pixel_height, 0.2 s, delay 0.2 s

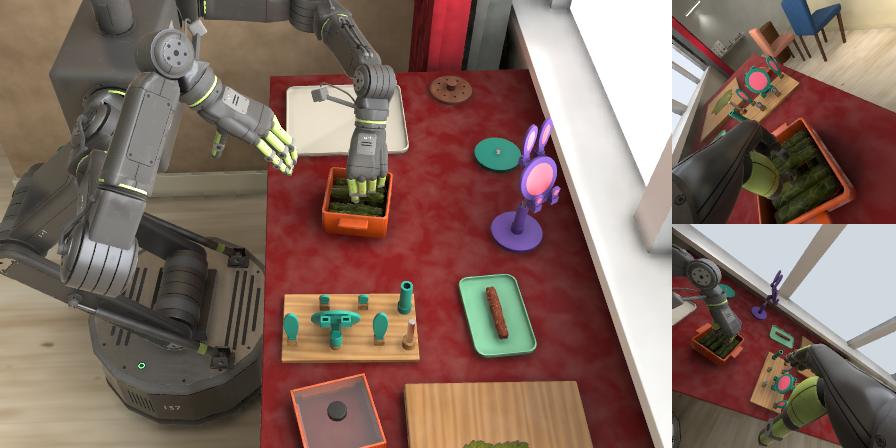R -134 821 845, -1 100 0, 99 1 -11, 96, tips 15 -12 123, 21 106 124, 4 106 125, -13 107 122, -28 104 102. L 39 1080 1003, 0 100 0, 14 0 99, 5, tips 15 -32 124, 16 -60 125, 7 -44 64, -10 -42 57, -22 -41 52. Base. Camera 1142, 0 76 65, 100 0 0

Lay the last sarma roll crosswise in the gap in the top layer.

R252154320500500500500 L356193059500500500507t500506500i500495500m500500500r500500500l501500501 B500500500
